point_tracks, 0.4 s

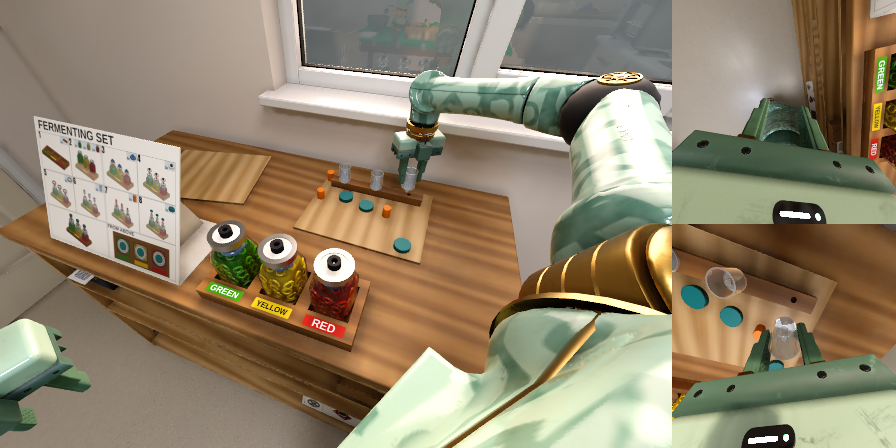R 195 -124 698, 0 70 71, 99 -13 12, 35. L -321 198 298, -12 61 78, 71 -50 50, 40. Base. Head -40 45. Camera 519, 0 -71 -71
0: (418.9, 133.4, 0.613)
1: (398.8, 177.4, 0.695)
2: (418.7, 175.2, 0.701)
10: (-62.1, 384.9, 0.204)
11: (81.9, 377.2, 0.313)
12: (15.1, 422.0, 0.283)
base: (0.000, 0.000, 0.000)
head: (-0.697, 0.787)

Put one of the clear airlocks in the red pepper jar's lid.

0: (405.7, 135.5, 0.531)
1: (385.9, 185.1, 0.612)
2: (406.2, 182.9, 0.618)
10: (-62.3, 385.0, 0.204)
11: (81.8, 377.2, 0.313)
12: (15.0, 422.0, 0.283)
